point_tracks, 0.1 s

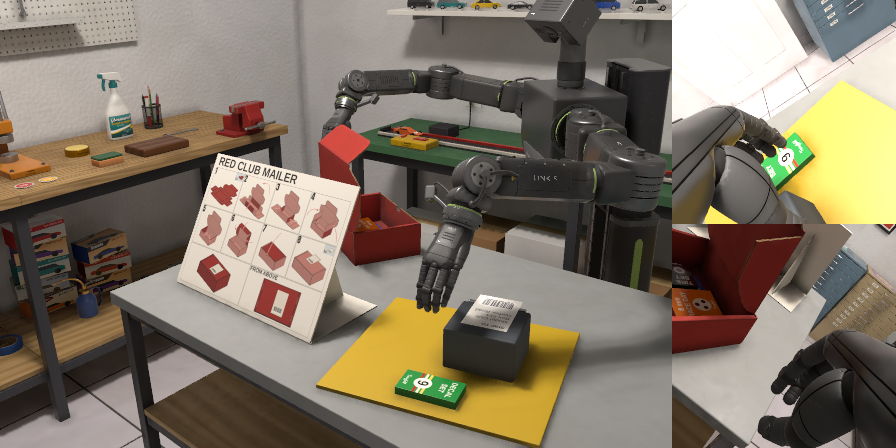R 18 -207 1898, 11 97 22, -62 24 -75, 19, tips 13 23 105, 18 55 105, 3 55 105, -10 56 102, -23 58 92. L 165 113 1125, -1 90 45, 56 -36 74, 74, tips 12 4 105, 17 -83 106, 3 -82 106, -11 -83 102, -24 -83 88. Base. Camera 645, -4 -93 -36
0: (336.7, 106.3, 1.872)
1: (345.5, 148.2, 1.913)
2: (337.0, 150.4, 1.883)
3: (0.013, 0.023, 0.105)
4: (0.018, 0.055, 0.105)
5: (0.003, 0.055, 0.105)
6: (-0.010, 0.056, 0.102)
7: (-0.023, 0.058, 0.092)
10: (439.6, 226.2, 1.071)
11: (446.6, 278.5, 1.160)
12: (420.9, 303.4, 1.090)
13: (0.012, 0.004, 0.105)
14: (0.017, -0.083, 0.106)
15: (0.003, -0.082, 0.106)
16: (-0.011, -0.083, 0.102)
17: (-0.024, -0.083, 0.088)
base: (0.000, 0.000, 0.000)

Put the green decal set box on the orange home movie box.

0: (336.6, 106.3, 1.872)
1: (345.4, 148.3, 1.913)
2: (336.9, 150.4, 1.884)
3: (0.013, 0.024, 0.104)
4: (0.018, 0.056, 0.105)
7: (-0.023, 0.059, 0.091)
10: (432.1, 251.0, 1.007)
11: (434.9, 307.5, 1.092)
12: (413.0, 334.4, 1.015)
13: (0.013, 0.005, 0.105)
17: (-0.024, -0.082, 0.088)
